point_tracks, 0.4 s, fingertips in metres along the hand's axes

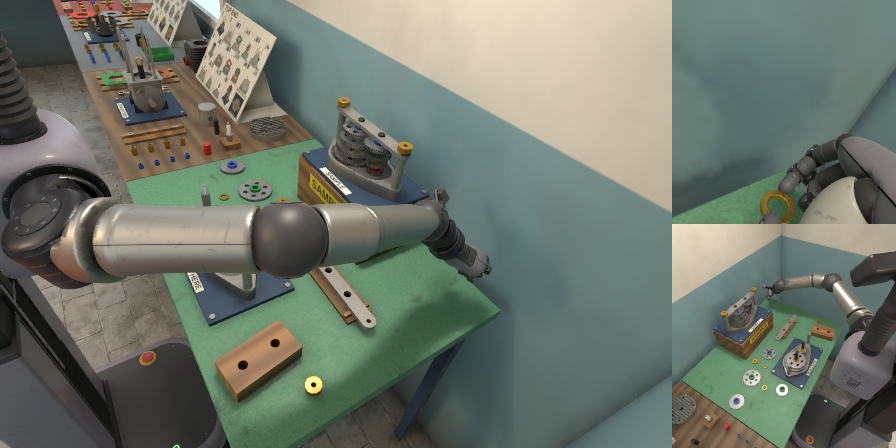R 263 90 779, 10 40 91, 89 38 -26, 11, tips 14 22 90, 15 54 92, 5 37 57, -9 35 50. Base. Camera 636, 10 -74 -67
0: (477.2, 246.9, 0.670)
1: (455.7, 263.6, 0.783)
2: (470.4, 269.7, 0.775)
3 thumb: (0.014, 0.022, 0.090)
4 index: (0.015, 0.054, 0.092)
5 middle: (0.005, 0.037, 0.057)
6 ring: (-0.009, 0.035, 0.050)
base: (0.000, 0.000, 0.000)

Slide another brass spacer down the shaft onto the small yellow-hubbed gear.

0: (477.2, 246.6, 0.670)
1: (456.5, 263.7, 0.783)
2: (469.7, 269.2, 0.775)
3 thumb: (0.014, 0.024, 0.089)
4 index: (0.015, 0.051, 0.091)
base: (-0.048, 0.024, -0.002)
